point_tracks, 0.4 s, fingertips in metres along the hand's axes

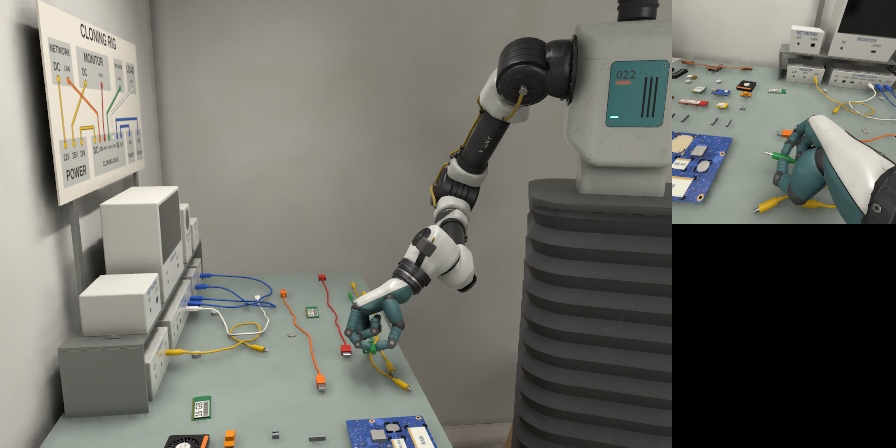R 61 222 921, -7 94 -32, -99 -3 11, 0, tips 18 35 106, 19 54 108, 6 45 62, -10 42 56, -22 42 51. Base. Camera 470, 0 -98 -21
0: (373.5, 283.9, 0.960)
1: (376.4, 352.9, 0.920)
2: (364.7, 352.2, 0.922)
3 thumb: (0.018, 0.035, 0.106)
4 index: (0.019, 0.054, 0.108)
5 middle: (0.006, 0.045, 0.062)
6 ring: (-0.010, 0.042, 0.056)
7 little: (-0.022, 0.042, 0.051)
base: (0.000, 0.000, 0.000)

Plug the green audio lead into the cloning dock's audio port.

0: (367.5, 266.2, 0.972)
1: (365.3, 333.4, 0.933)
2: (354.0, 332.2, 0.937)
3 thumb: (0.019, 0.045, 0.101)
4 index: (0.021, 0.044, 0.102)
5 middle: (0.006, 0.044, 0.063)
6 ring: (-0.010, 0.043, 0.056)
7 little: (-0.021, 0.041, 0.051)
